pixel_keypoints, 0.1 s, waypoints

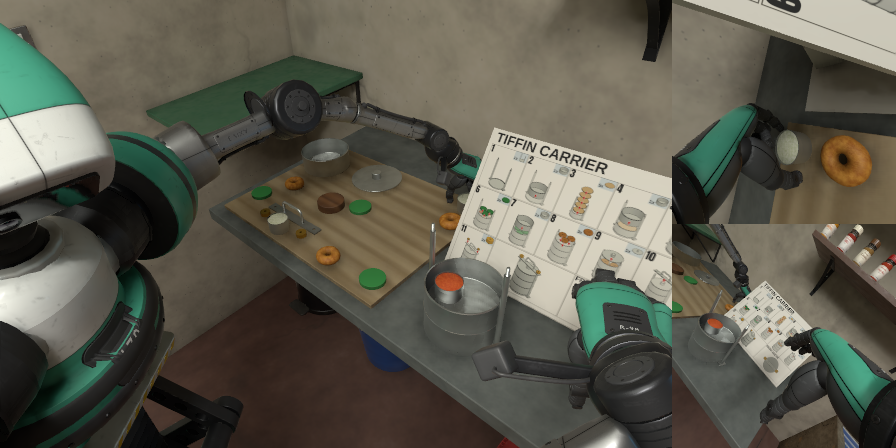R 264 128 498, 23 50 83, 30 -85 43, 96, tips 15 -12 123, 21 106 124, 4 106 125, -13 107 122, -28 104 102. L 322 -62 1128, 8 60 79, -100 2 8, 46, tips 15 -6 124, 15 -89 125, 6 -44 74, -10 -40 66, -22 -39 59. Base. Camera 706, -10 -79 -60

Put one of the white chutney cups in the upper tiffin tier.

R771616501738757500747604500t500500500i500500500r500500500 L638409501618461500641460501t500492500i500509500m500500500r500500499l500500500 B500500500
